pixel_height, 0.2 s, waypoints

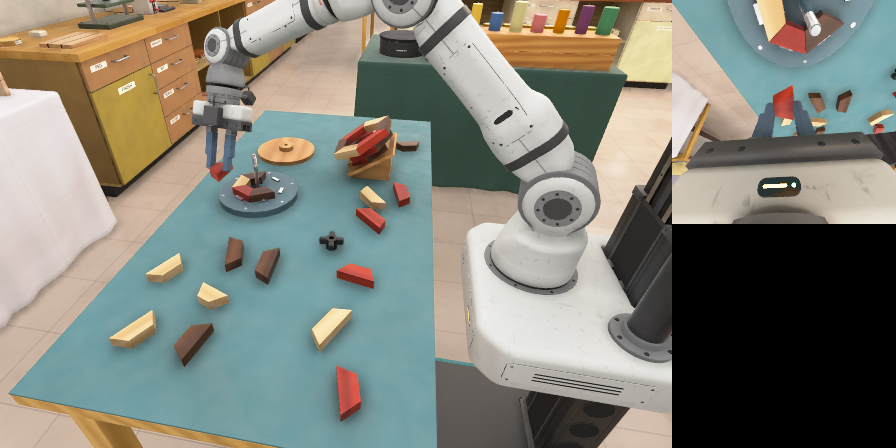R -242 389 741, -13 91 -40, 95 0 -30, 27. Base. Camera 513, 0 59 81, 100 0 0

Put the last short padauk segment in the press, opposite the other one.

R240137158500433499473 B500500500
